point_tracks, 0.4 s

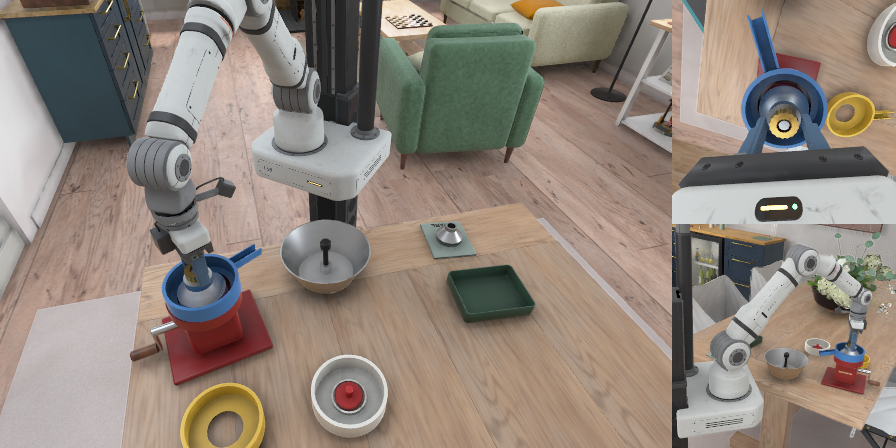R -252 82 744, 0 75 66, 65 50 -57, 49. Base. Camera 756, 0 -75 -66
0: (177.6, 217.8, 0.664)
1: (185.9, 258.0, 0.763)
2: (203.7, 279.7, 0.724)
base: (0.000, 0.000, 0.000)

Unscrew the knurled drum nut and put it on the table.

0: (177.5, 217.6, 0.664)
1: (203.3, 254.9, 0.769)
2: (185.2, 283.0, 0.718)
